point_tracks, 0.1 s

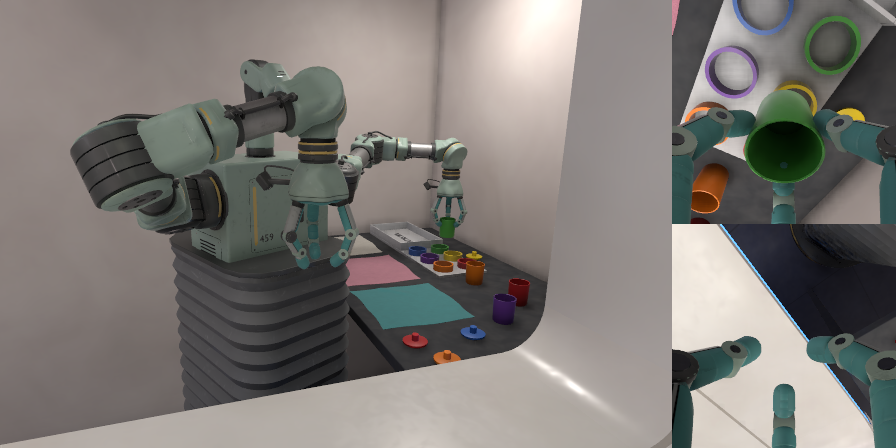R -28 50 735, -1 97 24, 74 -16 65, 39, tips 0 -28 146, 24 14 146, -24 14 146. L 384 -7 1597, -1 97 24, 21 -23 95, 47, tips 0 33 146, 27 -16 146, -26 -15 146. Base. Camera 1396, 1 -97 -24
0: (317.1, 179.4, 0.706)
1: (302.4, 258.8, 0.716)
2: (331.3, 251.2, 0.754)
3: (0.000, -0.028, 0.146)
4: (0.024, 0.014, 0.146)
5: (-0.024, 0.014, 0.146)
10: (449.2, 186.2, 1.569)
11: (446.8, 218.8, 1.629)
12: (447.2, 223.1, 1.565)
13: (0.000, 0.033, 0.146)
14: (0.027, -0.016, 0.146)
15: (-0.026, -0.015, 0.146)
base: (0.000, 0.000, 0.000)

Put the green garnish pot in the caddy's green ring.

0: (317.2, 179.2, 0.706)
1: (302.4, 258.7, 0.716)
2: (331.3, 251.1, 0.755)
10: (444.4, 185.3, 1.628)
11: (442.3, 217.1, 1.682)
12: (442.4, 220.4, 1.632)
13: (0.000, 0.022, 0.143)
14: (0.014, -0.008, 0.141)
15: (-0.014, -0.008, 0.141)
